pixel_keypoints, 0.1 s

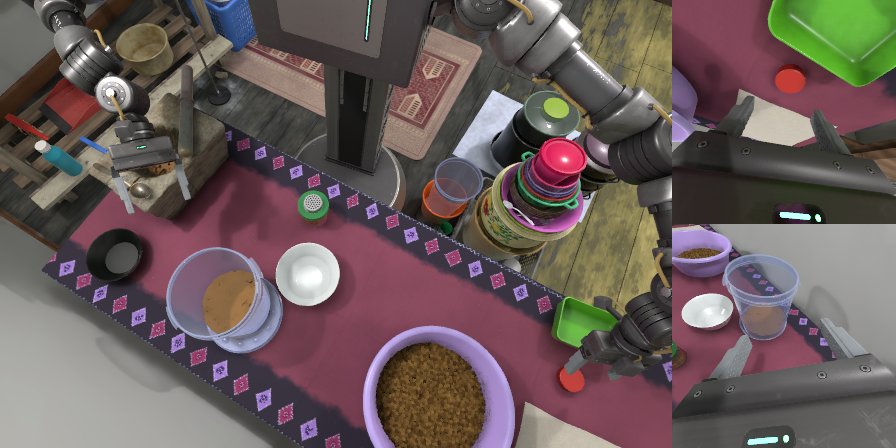R -361 -47 723, 26 96 15, -84 30 -46, 96. L 546 313 754, -6 72 69, 99 12 -4, 79. Base. Camera 1614, 0 -35 -94

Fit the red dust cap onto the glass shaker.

R304378501 L784678518 B500500500
